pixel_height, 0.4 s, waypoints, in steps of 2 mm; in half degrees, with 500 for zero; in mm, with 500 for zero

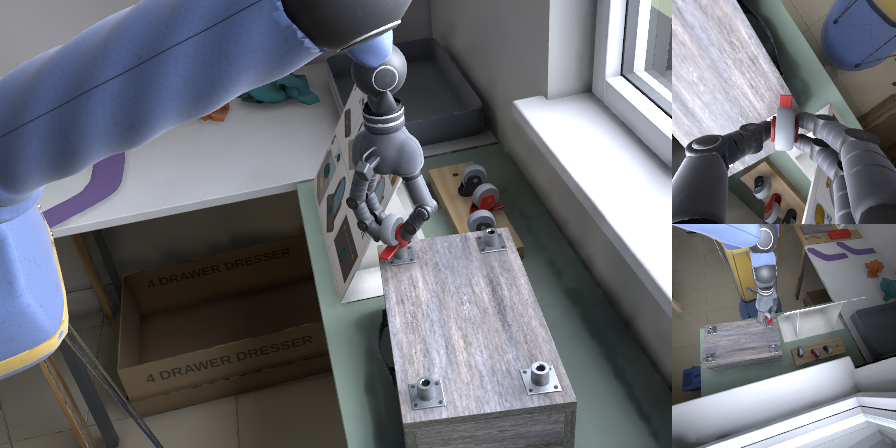R -5 695 967, -2 100 -4, -84 1 54, 23, tips 0 -23 176, 15 23 178, -15 23 178. Camera 1657, -8 57 82, 99 14 0

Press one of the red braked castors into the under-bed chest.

R393231476500500500485t500529486i500476490m500474489
